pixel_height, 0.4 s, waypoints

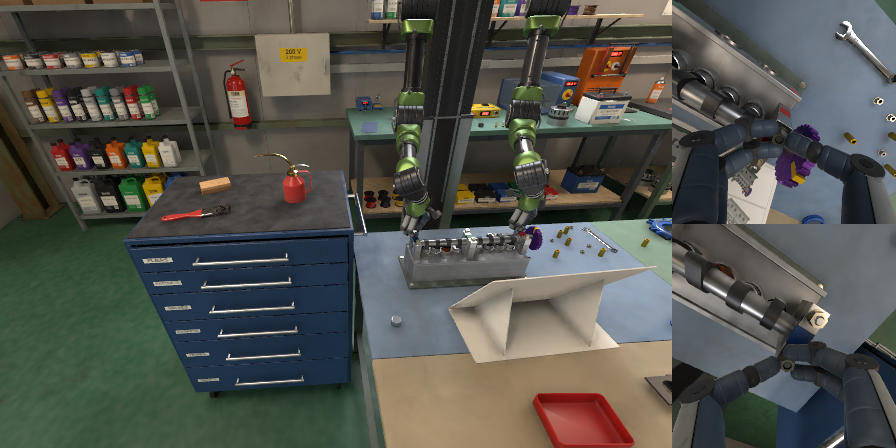R 261 645 900, 0 100 0, -76 0 -65, 5, tips 0 -12 128, 12 8 131, -12 13 131. L 634 646 921, 0 100 0, 83 0 55, 3, tips 0 9 128, 12 -14 131, -12 -8 130. Base. Camera 802, -1 56 83, 100 2 0

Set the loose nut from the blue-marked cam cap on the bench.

R414232159500606501508t500496500i500505499m500504500 L520227159500607500514t500508501i500497500m500491501 B500500500
